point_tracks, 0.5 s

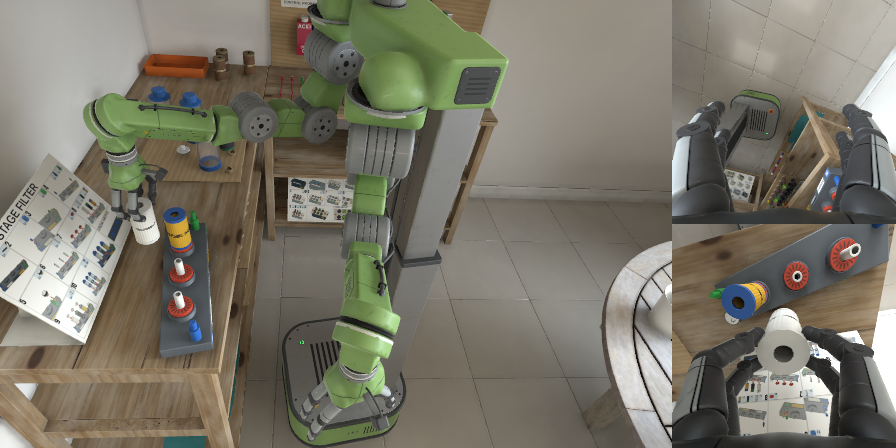R -473 -38 1029, -10 69 72, -12 71 -70, 39, tips 18 -28 146, 18 27 146, -18 28 146, -18 -29 146. L 21 323 749, -8 73 68, -92 22 -34, 126, tips 18 74 147, 18 -74 147, -18 -74 147, -18 74 147. Base. Camera 965, 8 -73 -68
0: (126.2, 168.0, 0.943)
1: (143.8, 198.8, 1.050)
2: (133.0, 215.6, 1.008)
3: (0.018, -0.028, 0.146)
4: (0.018, 0.027, 0.146)
5: (-0.018, 0.028, 0.146)
6: (-0.018, -0.029, 0.146)
10: (354.6, 374.0, 0.667)
11: (308.0, 423.0, 0.724)
12: (383.7, 392.5, 0.773)
13: (0.018, 0.074, 0.147)
14: (0.018, -0.074, 0.147)
15: (-0.018, -0.074, 0.147)
16: (-0.018, 0.074, 0.147)
base: (0.000, 0.000, 0.000)

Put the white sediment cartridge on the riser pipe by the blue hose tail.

0: (142.9, 203.0, 0.880)
1: (160.2, 234.4, 0.982)
2: (152.3, 248.9, 0.951)
3: (0.019, -0.017, 0.143)
4: (0.019, 0.010, 0.141)
5: (-0.017, 0.011, 0.142)
6: (-0.017, -0.010, 0.141)
10: (354.1, 374.1, 0.667)
11: (307.6, 423.1, 0.724)
12: (383.4, 392.7, 0.773)
